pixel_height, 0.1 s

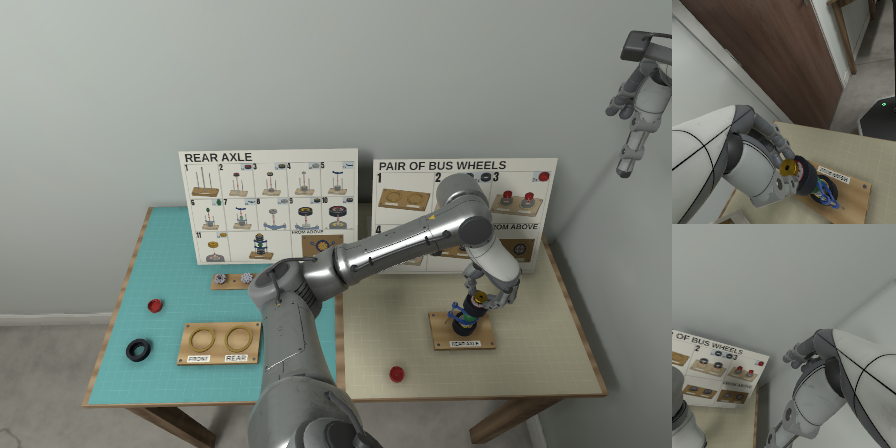R 372 354 410, 0 100 0, 40 0 92, 104, tips 9 -10 133, 25 112 135, 7 113 135, -11 113 131. L 286 732 369, 0 100 1, -79 0 61, 18, tips 16 -33 133, 26 -68 135, 7 -67 135, -11 -47 60. Base. Camera 908, -1 80 60, 100 1 0

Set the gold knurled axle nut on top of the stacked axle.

R620134553500500500500 L481294176499552500485t499486495i499509497m499507498r500500500 B500500500
